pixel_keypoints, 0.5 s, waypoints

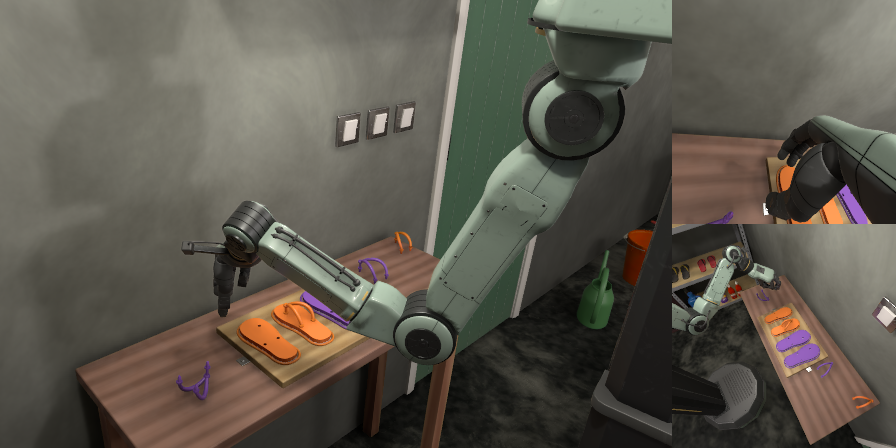R -231 152 1151, -19 89 42, -17 -45 88, 51, tips 19 21 149, 30 92 150, 8 92 150, -13 49 80. Camera 1616, 5 -90 -43

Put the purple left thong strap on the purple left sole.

R372599451366693451370670442t500508500i500490500m500490500r500499500
